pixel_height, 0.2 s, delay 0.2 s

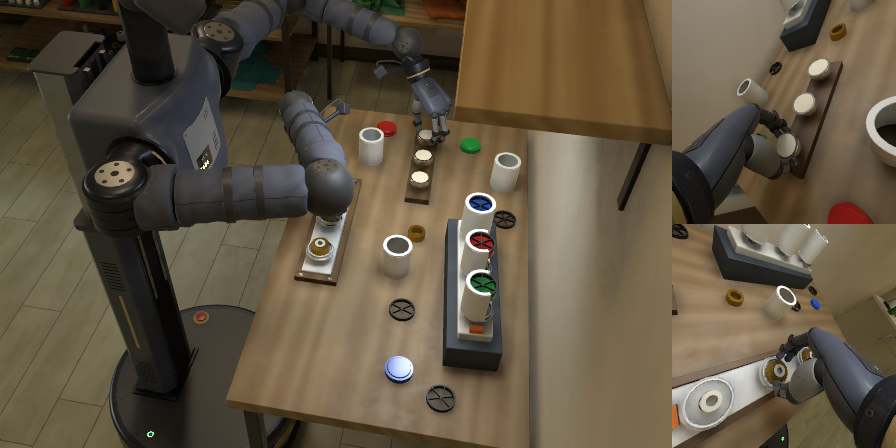R -11 1006 1044, 0 100 0, 53 0 -85, 35, tips 11 22 124, 26 69 125, 8 74 125, -10 42 57, -22 41 52. L 224 1027 1320, 1 100 -1, -62 2 79, 38, tips 15 -20 125, 23 -73 125, 6 -73 125, -10 -43 56, -22 -42 51. Base. Camera 1075, 0 71 70, 100 0 0

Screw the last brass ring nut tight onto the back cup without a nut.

R340200086500480500510t503495500i498508500m499502500r500499508l501499505 L426134047500500500485t502485498i499508498m500506499r500500500l501501501 B500500500
